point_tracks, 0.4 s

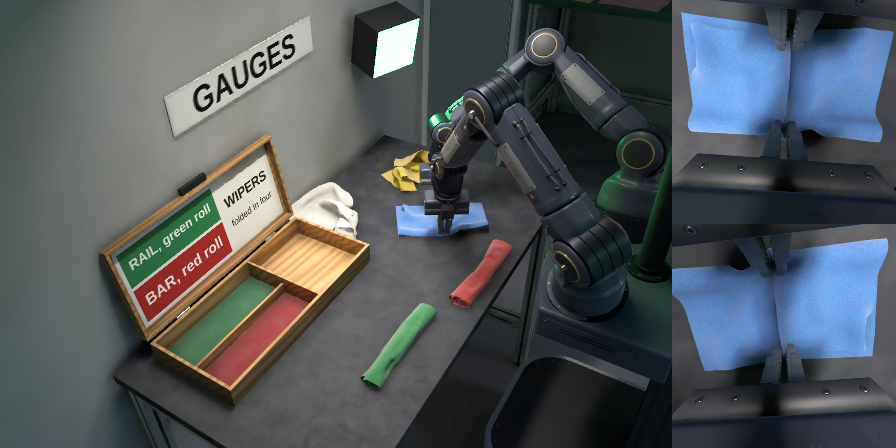R 288 -54 1746, 6 86 51, -100 2 8, 7. L 286 12 1663, 7 70 71, 100 -2 -7, 7. Base. Camera 1068, -7 -79 -62
0: (439.8, 164.6, 1.685)
1: (443.7, 203.5, 1.745)
2: (433.9, 203.8, 1.747)
10: (445.9, 194.3, 1.578)
11: (448.4, 227.6, 1.662)
12: (438.0, 227.8, 1.664)
base: (0.000, 0.000, 0.000)

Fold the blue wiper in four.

0: (439.9, 165.3, 1.687)
1: (442.5, 204.3, 1.748)
2: (435.2, 204.5, 1.749)
10: (446.0, 195.3, 1.578)
11: (448.7, 228.3, 1.662)
12: (438.3, 228.5, 1.664)
